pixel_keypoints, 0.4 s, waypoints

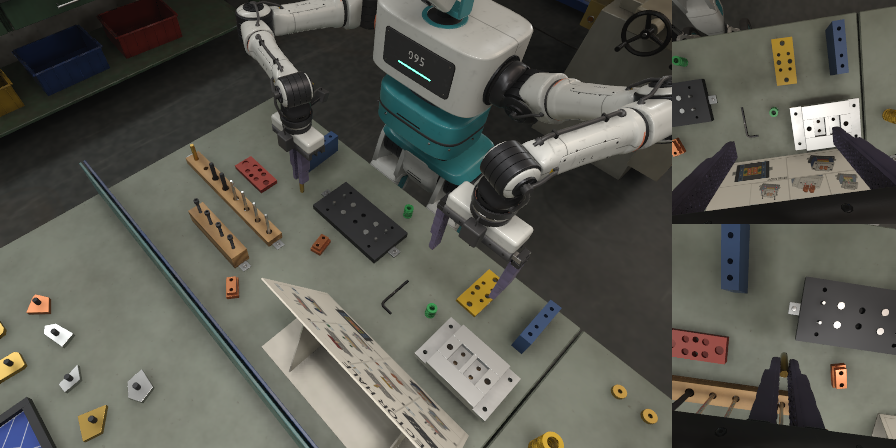R -86 -118 1127, -1 58 82, 67 61 -42, 11. L 234 75 833, -1 58 82, 67 61 -42, 128. Base. Camera 983, 1 -58 -82

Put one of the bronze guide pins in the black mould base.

R508405491503452490509459494 L644504500660601500596523500 B500500500
